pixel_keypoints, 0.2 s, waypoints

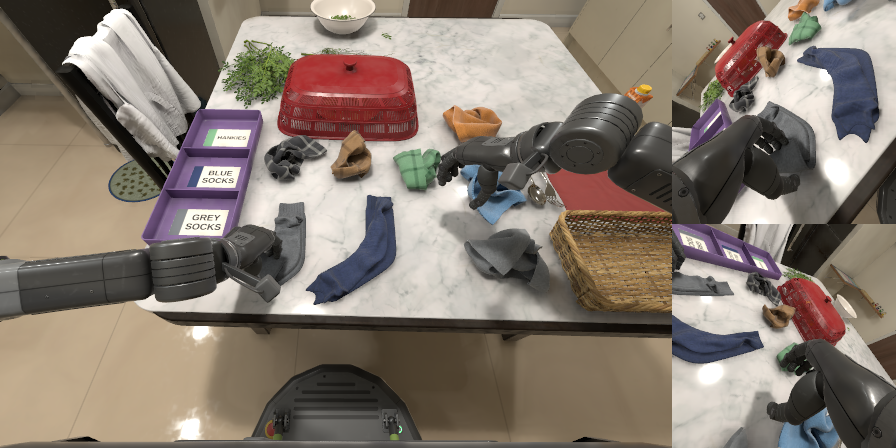R 231 -63 554, 0 55 84, -57 -69 45, 57, tips 15 11 124, 21 82 125, 4 83 125, -13 83 122, -27 85 109. L -136 84 578, 0 55 83, -34 78 -52, 48, tips 15 -16 124, 21 -78 126, 4 -79 125, -12 -79 122, -28 -81 109. Base. Head 0 52. Camera 561, 0 -55 -84

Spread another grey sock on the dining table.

R649374500636468502608431498t500500500i500500500m500500500r500500500l500500500 L411531495423591513439541503t500502500i500498500m500498500r500498500l500498500 B500500500 E499499
